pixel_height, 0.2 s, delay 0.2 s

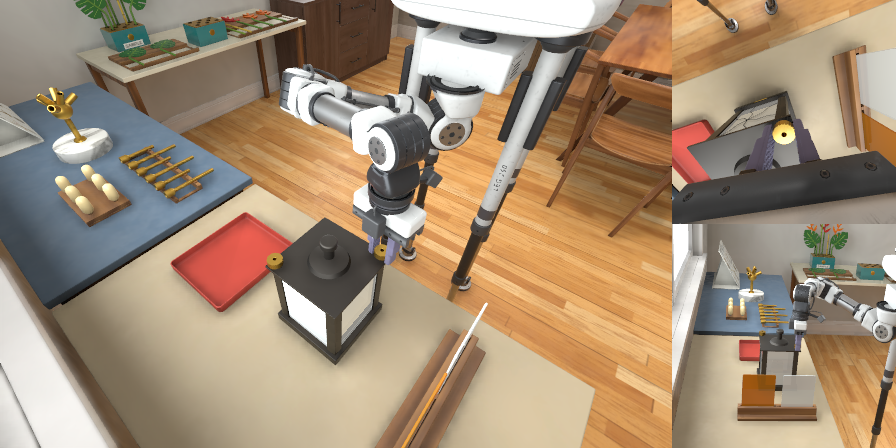R 81 457 380, 0 100 0, 70 0 -71, 27. Base. Camera 662, 0 71 70, 100 1 0

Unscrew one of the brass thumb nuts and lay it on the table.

R381251204500384500473 B500500500
